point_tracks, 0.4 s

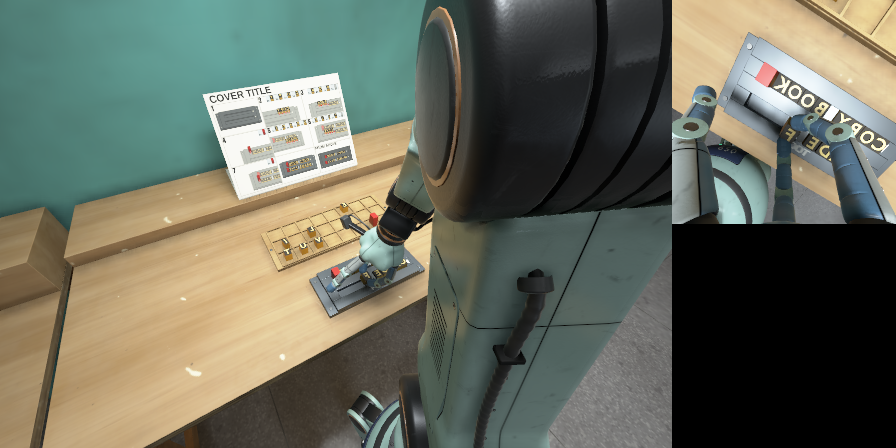R 64 118 637, -26 66 71, 85 -19 49, 67, tips 0 -87 145, 16 9 147, -17 9 148. Base. Camera 577, 0 -72 -69
0: (383.4, 243.0, 0.552)
1: (347.5, 280.6, 0.616)
2: (378.1, 269.7, 0.658)
3: (0.000, -0.087, 0.145)
4: (0.016, 0.009, 0.147)
5: (-0.017, 0.009, 0.148)
base: (0.000, 0.000, 0.000)

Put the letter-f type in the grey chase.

0: (384.0, 245.9, 0.553)
1: (350.8, 281.9, 0.621)
2: (376.3, 272.9, 0.656)
3: (0.000, -0.088, 0.145)
4: (0.008, 0.007, 0.144)
5: (-0.008, 0.009, 0.145)
